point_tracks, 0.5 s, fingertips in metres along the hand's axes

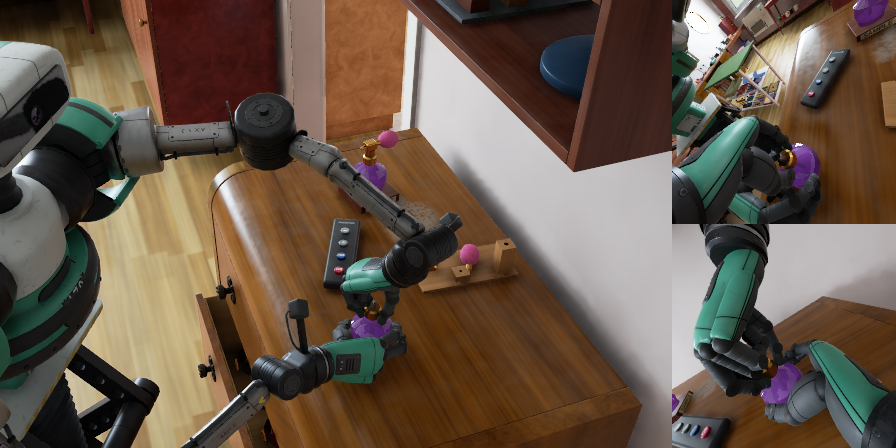R 58 174 1346, 21 -25 94, 97 13 -18, 65, tips 16 8 125, 24 87 126, 7 88 125, -10 43 56, -22 42 51. L 58 142 1327, 0 78 62, 82 35 -45, 22, tips 11 -25 124, 24 -64 125, 6 -61 125, -10 -43 56, -22 -41 51. Base. Camera 1020, 0 -78 -63
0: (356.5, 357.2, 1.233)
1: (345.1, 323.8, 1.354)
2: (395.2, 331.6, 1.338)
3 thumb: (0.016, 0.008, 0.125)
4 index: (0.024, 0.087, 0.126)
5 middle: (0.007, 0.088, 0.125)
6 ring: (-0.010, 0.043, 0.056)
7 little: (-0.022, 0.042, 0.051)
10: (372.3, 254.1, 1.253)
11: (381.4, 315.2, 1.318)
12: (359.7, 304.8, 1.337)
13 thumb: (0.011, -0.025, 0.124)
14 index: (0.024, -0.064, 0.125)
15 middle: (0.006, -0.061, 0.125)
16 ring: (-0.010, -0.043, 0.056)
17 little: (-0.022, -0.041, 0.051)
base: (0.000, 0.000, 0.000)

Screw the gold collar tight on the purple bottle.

0: (356.3, 358.0, 1.232)
1: (349.1, 325.4, 1.352)
2: (390.6, 331.7, 1.339)
3 thumb: (0.016, 0.041, 0.119)
4 index: (0.023, 0.069, 0.125)
5 middle: (0.006, 0.071, 0.122)
10: (372.8, 253.9, 1.254)
11: (387.1, 317.0, 1.315)
12: (355.6, 302.1, 1.342)
13 thumb: (0.014, -0.019, 0.124)
14 index: (0.023, -0.072, 0.125)
15 middle: (0.006, -0.076, 0.124)
16 ring: (-0.010, -0.041, 0.062)
17 little: (-0.022, -0.040, 0.055)
